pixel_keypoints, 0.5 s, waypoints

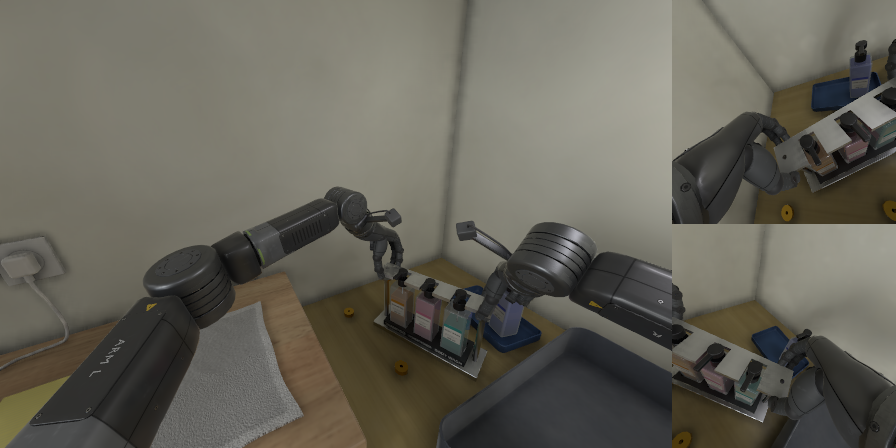R 297 158 504, -14 81 57, 67 -34 65, 45, tips 14 13 124, 23 73 126, 6 73 125, -10 43 56, -22 42 51. L 133 111 642, 17 94 30, -67 33 -66, 45, tips 15 -14 124, 24 -75 125, 6 -74 125, -10 -42 56, -22 -41 51. Base. Head 25 14. Camera 1293, -7 -91 -40

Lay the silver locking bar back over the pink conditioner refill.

R680556505644632515651611495t500517497i499492499m500491498r500500500l500500500 L546500504546574512557561497t500483497i499508498m499508497r499500501l500500500 B500500500 E499500
